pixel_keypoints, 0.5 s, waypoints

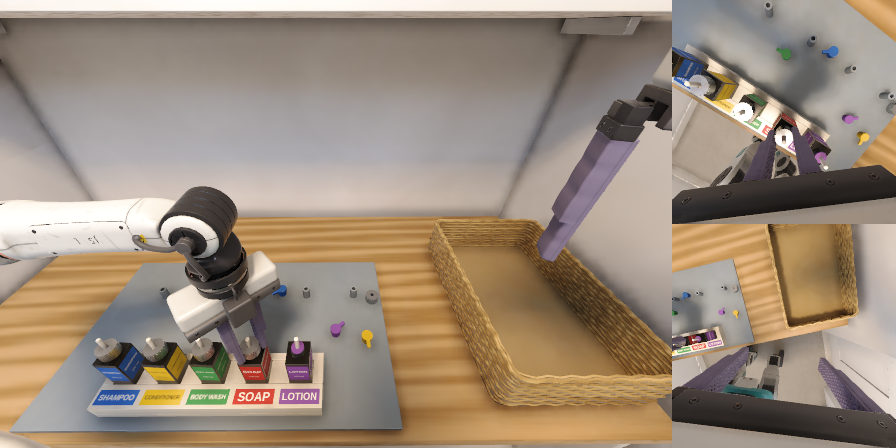R 277 34 238, 0 80 61, 94 21 -27, 128. L -144 205 435, 0 80 60, 75 -40 53, 29. Base. Head 20 37. Camera 564, 0 -80 -60

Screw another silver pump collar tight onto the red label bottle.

R895356501 L396615502424687459404675544 B500500500
